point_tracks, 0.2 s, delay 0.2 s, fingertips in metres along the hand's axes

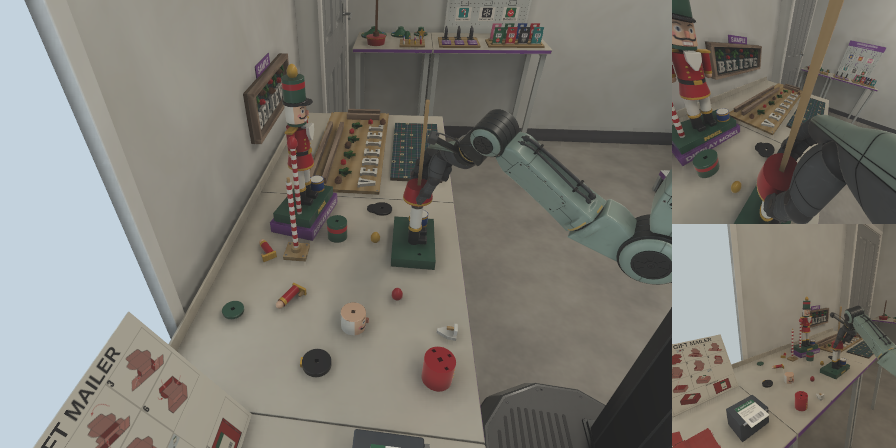R 206 -87 1022, -36 72 59, 7 -61 79, 57, tips 20 17 149, 31 92 150, 8 94 150, -14 52 67. Base. Camera 739, -3 -79 -61
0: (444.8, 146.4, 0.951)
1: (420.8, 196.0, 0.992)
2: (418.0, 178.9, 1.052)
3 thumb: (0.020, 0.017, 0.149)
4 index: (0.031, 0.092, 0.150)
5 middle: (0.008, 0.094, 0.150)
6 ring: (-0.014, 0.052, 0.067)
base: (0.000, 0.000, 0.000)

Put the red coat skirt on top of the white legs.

0: (444.6, 148.6, 0.955)
1: (420.3, 196.2, 1.001)
2: (418.0, 182.3, 1.050)
3 thumb: (0.022, 0.046, 0.143)
4 index: (0.030, 0.077, 0.147)
5 middle: (0.008, 0.080, 0.146)
